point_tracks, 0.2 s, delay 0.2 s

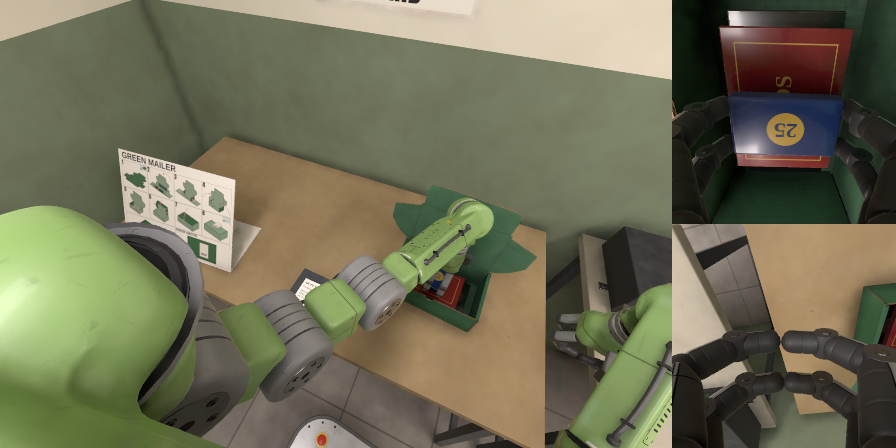R 474 242 582, 13 51 85, -82 -43 39, 0, tips 19 -10 129, 18 6 128, -18 7 128, -18 -8 129. L 291 149 837, 0 64 76, 51 -66 56, 84, tips 18 51 147, 18 -49 147, -18 -49 147, -18 51 146. Base. Camera 814, 0 -64 -77
0: (615.7, 334.1, 0.480)
1: (580.4, 348.6, 0.578)
2: (568.9, 342.6, 0.586)
3: (0.019, -0.010, 0.129)
4: (0.018, 0.006, 0.128)
5: (-0.018, 0.007, 0.128)
6: (-0.018, -0.008, 0.129)
10: (450.1, 251.4, 0.745)
11: (442.8, 262.1, 0.866)
12: (431.4, 289.9, 0.808)
13: (0.018, 0.051, 0.147)
14: (0.018, -0.049, 0.147)
15: (-0.018, -0.049, 0.147)
16: (-0.018, 0.051, 0.146)
base: (0.000, 0.000, 0.000)

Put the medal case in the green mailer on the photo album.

0: (615.7, 334.3, 0.480)
1: (580.4, 348.8, 0.578)
2: (569.0, 342.8, 0.586)
3: (0.019, 0.008, 0.117)
4: (0.018, -0.017, 0.110)
5: (-0.018, -0.015, 0.110)
6: (-0.018, 0.016, 0.109)
10: (447.8, 256.0, 0.759)
11: (440.4, 267.5, 0.876)
12: (430.6, 291.2, 0.827)
13: (0.018, 0.034, 0.146)
14: (0.018, -0.022, 0.143)
15: (-0.018, -0.022, 0.143)
16: (-0.018, 0.020, 0.143)
